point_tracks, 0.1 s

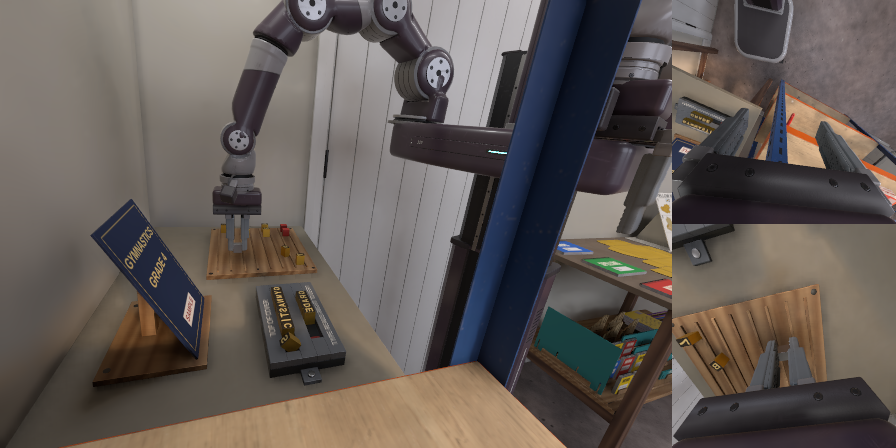R -217 43 668, -10 95 31, -95 0 -31, 17. L 253 -19 332, -11 95 30, 60 30 -74, 94. Base. Camera 1166, 11 -95 -30
0: (236.6, 189.1, 0.631)
1: (245.4, 242.2, 0.674)
2: (227.7, 242.6, 0.662)
10: (607.3, 87.1, 0.296)
11: (635.3, 221.0, 0.290)
12: (512.3, 193.5, 0.374)
base: (0.000, 0.000, 0.000)

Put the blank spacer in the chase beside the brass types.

0: (237.4, 180.3, 0.620)
1: (245.0, 234.8, 0.662)
2: (230.5, 235.1, 0.652)
10: (607.7, 87.1, 0.296)
11: (635.8, 221.0, 0.290)
12: (512.6, 193.6, 0.374)
